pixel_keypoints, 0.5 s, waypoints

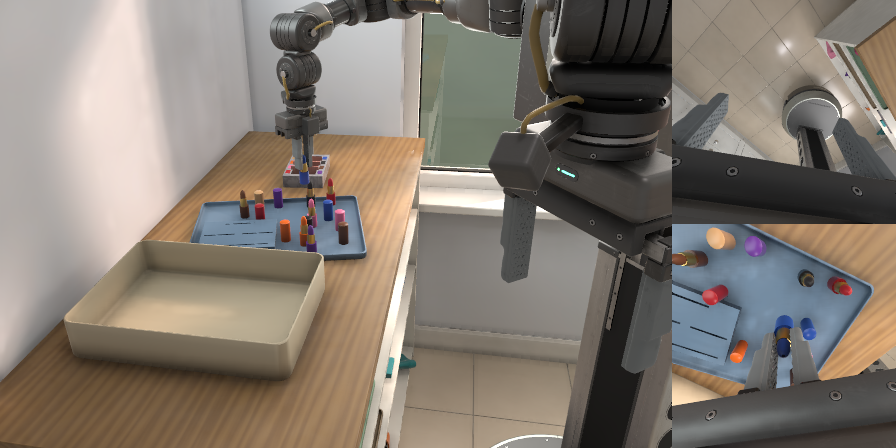R -73 -139 1402, 2 89 46, 78 -30 55, 15. L 169 57 445, 3 89 46, -43 -40 81, 110. Base. Camera 1519, -3 -89 -46

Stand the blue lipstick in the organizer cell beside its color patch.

R471285622470357620478353616 L760380501 B500500500
